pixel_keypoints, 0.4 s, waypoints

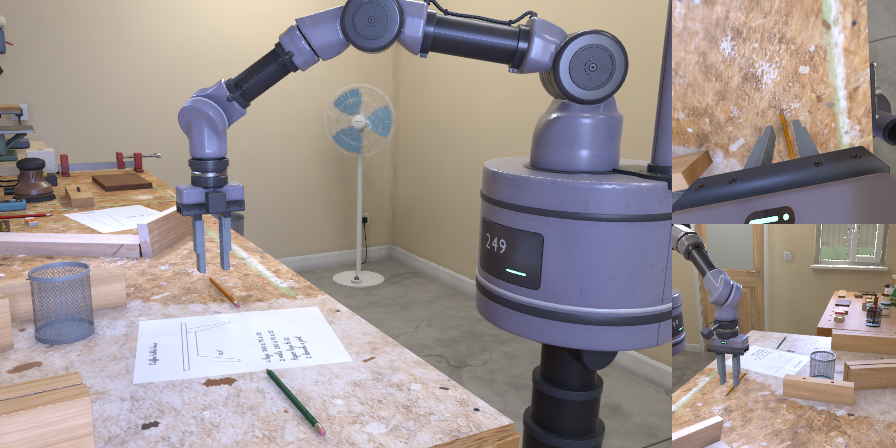R -220 71 1170, 0 98 22, 90 -10 43, 32. Camera 368, 0 -98 -22

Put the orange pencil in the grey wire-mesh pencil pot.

R376475499365575499393570499
